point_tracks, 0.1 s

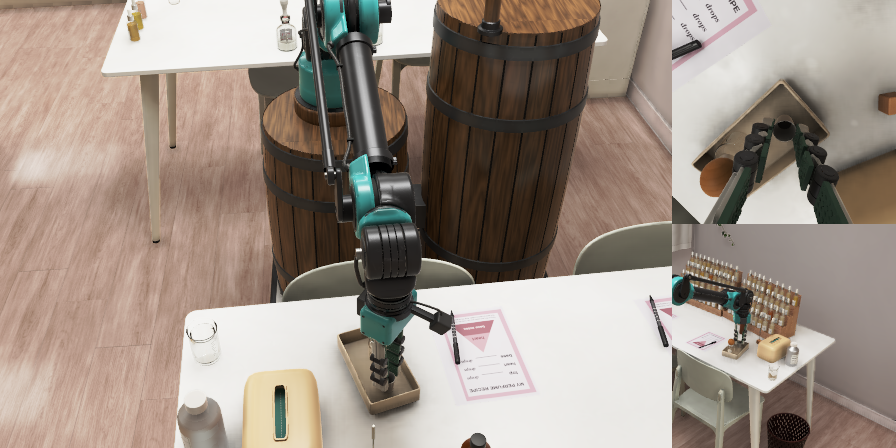R 81 234 1123, 3 77 63, -57 53 -63, 24. Camera 1655, -3 -77 -64
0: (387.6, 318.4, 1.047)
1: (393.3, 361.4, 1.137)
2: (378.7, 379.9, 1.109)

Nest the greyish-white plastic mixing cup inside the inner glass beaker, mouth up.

0: (388.0, 307.5, 1.033)
1: (393.3, 352.5, 1.122)
2: (379.4, 369.8, 1.096)
